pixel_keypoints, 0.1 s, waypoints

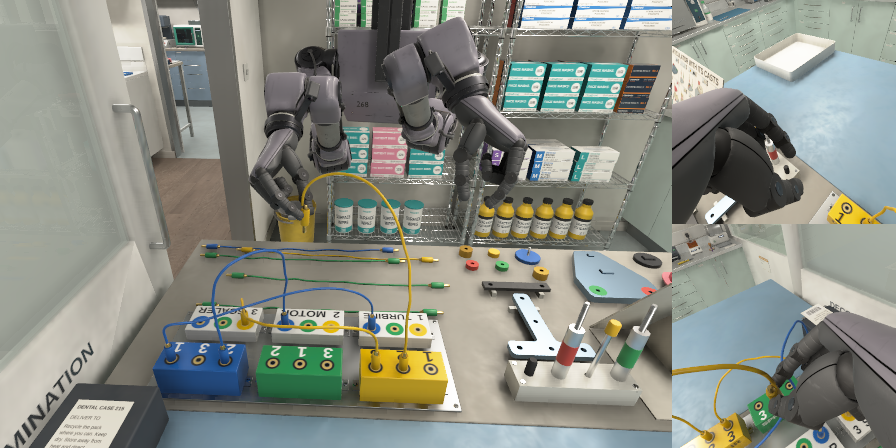R -55 -22 598, 53 85 -7, -74 42 -52, 1, tips 13 35 125, 21 57 126, 5 46 62, -12 43 56, -28 40 51. L 200 -40 538, -25 96 13, -87 -28 41, 11, tips 15 -28 124, 22 -65 125, 5 -43 74, -11 -40 66, -27 -38 59. Base. Camera 537, 1 -88 -48

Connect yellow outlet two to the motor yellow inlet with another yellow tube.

R424382500470473504458483499t503511497i499489496m500500500r500500501l500500500 L667330503629452504654461501t500500500i500500500m500500500r500500500l500500500 B458523568
